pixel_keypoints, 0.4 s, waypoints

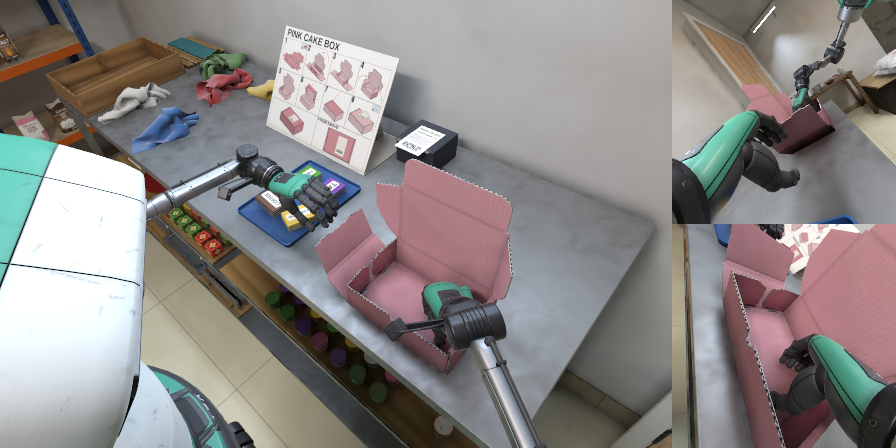R 181 184 769, 10 65 76, -5 -76 65, 47, tips 15 16 124, 21 78 125, 4 78 125, -12 78 121, -28 80 109. L -40 -1 899, 60 78 19, -51 19 84, 52, tips 14 -13 124, 21 -80 126, 4 -80 125, -12 -81 121, -28 -83 109. Base. Camera 1510, -10 -70 -71

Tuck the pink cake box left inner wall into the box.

R603607512599679516593633509t504502501i500500501m500500500r500500500l501500500 L470448451497521451514514455t500500500i500500500m500500500r500500500 B500500500
